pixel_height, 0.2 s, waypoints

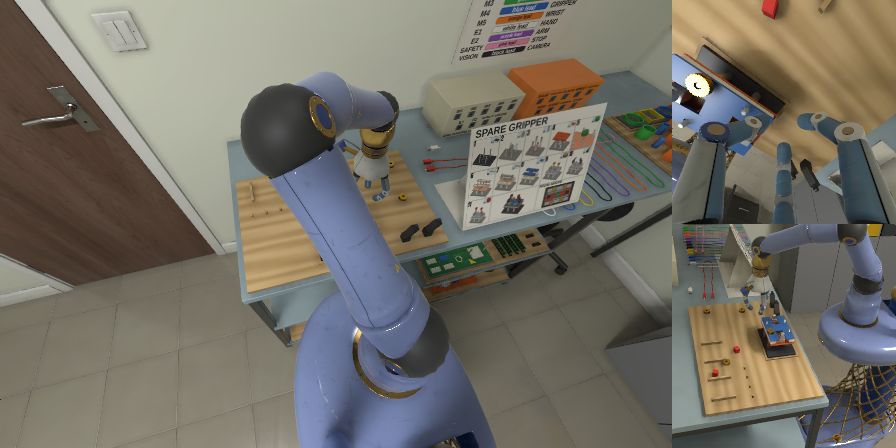R 87 595 489, 0 100 0, 92 0 40, 36, tips 0 -27 146, 23 13 146, -22 13 146. Base. Head -15 57. Camera 728, 0 84 54, 100 0 0

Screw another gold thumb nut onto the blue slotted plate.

R373188133500463500500t500501500i500500500m500500500 B500500500
